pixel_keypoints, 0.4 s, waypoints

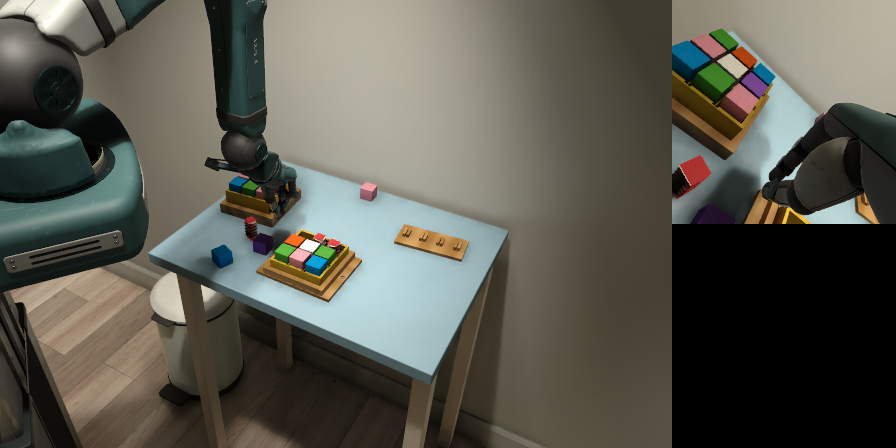R -115 -27 1166, -1 80 60, 50 -52 70, 0, tips 15 38 125, 16 54 126, 6 43 74. Base. Camera 743, 2 -81 -59

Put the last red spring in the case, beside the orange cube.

R429413476414479491429468497t500485500i499516499m500500500 B500500500
